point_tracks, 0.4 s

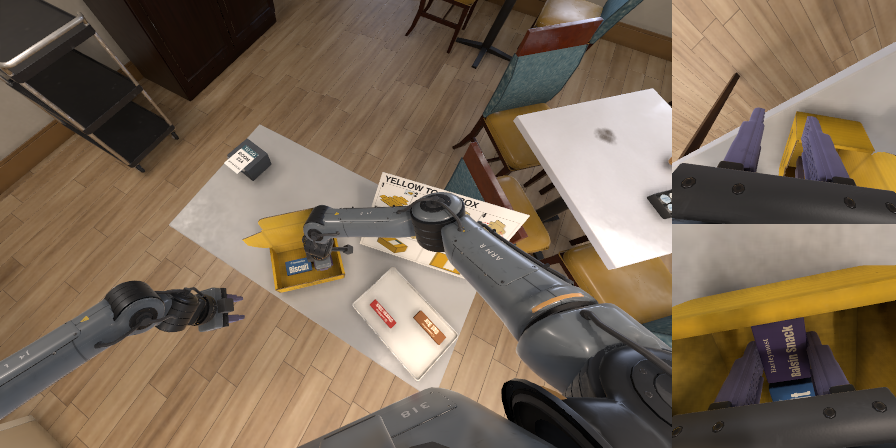R -48 130 899, 0 36 93, 22 91 -36, 45. L -279 239 713, 25 29 92, -23 -91 35, 40. Base. Head -20 69. Camera 1704, 0 -36 -93
0: (319.5, 250.6, 0.787)
1: (319.6, 250.7, 0.911)
2: (323.4, 268.3, 0.888)
10: (205.4, 308.3, 0.602)
11: (235.3, 296.7, 0.723)
12: (237.2, 318.7, 0.702)
base: (0.000, 0.000, 0.000)
head: (-0.356, 1.201)

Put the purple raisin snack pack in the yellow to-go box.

0: (319.6, 250.4, 0.788)
1: (319.2, 248.5, 0.914)
2: (323.9, 270.3, 0.885)
10: (205.3, 308.2, 0.602)
11: (235.2, 296.7, 0.724)
12: (237.1, 318.6, 0.702)
